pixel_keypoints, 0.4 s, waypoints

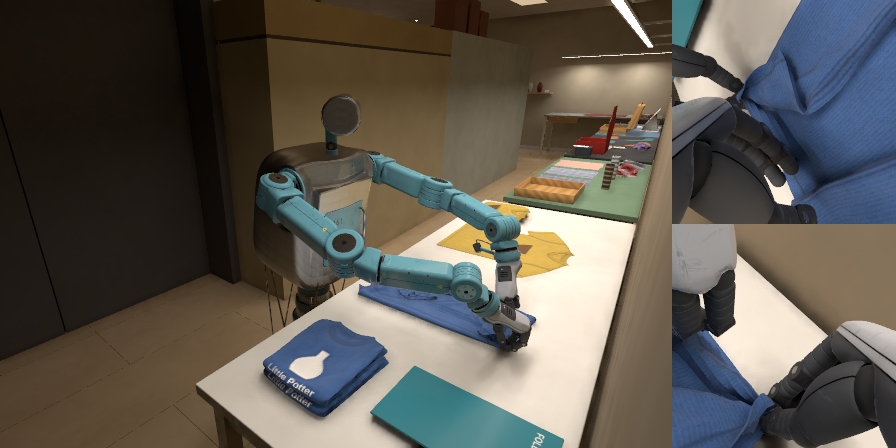R 412 290 924, 12 84 53, 94 7 -34, 0, tips 14 40 125, 22 50 126, 6 45 124. L 475 229 1022, 50 78 38, 43 -60 67, 28, tips 15 -25 124, 21 -68 125, 4 -68 126. Base. Camera 1413, -1 -94 -34

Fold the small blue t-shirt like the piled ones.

R674621506665676500674678500t506534483i496476487m499492495 L672562498678607504680623504t500500500i500500500m500500500 B500500500
